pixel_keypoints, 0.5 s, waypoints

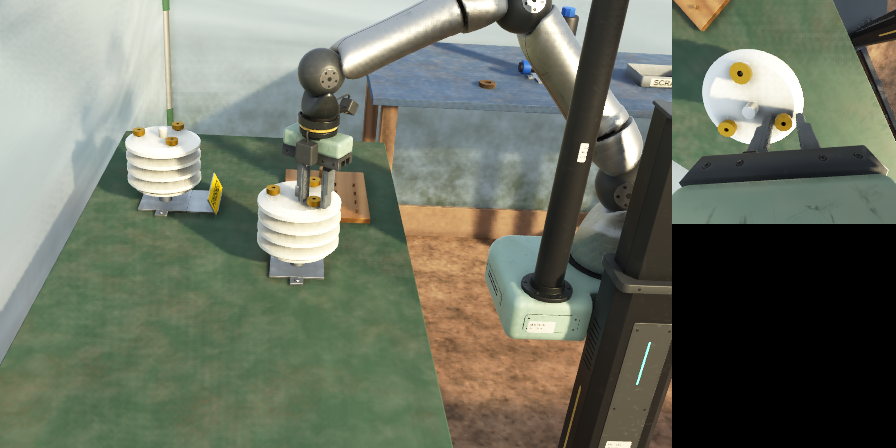R -37 -46 1377, -6 88 47, 86 29 -42, 34. Base. Camera 774, 6 -88 -47

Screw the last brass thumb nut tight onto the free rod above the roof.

R481363500465464481490454519 B500500500
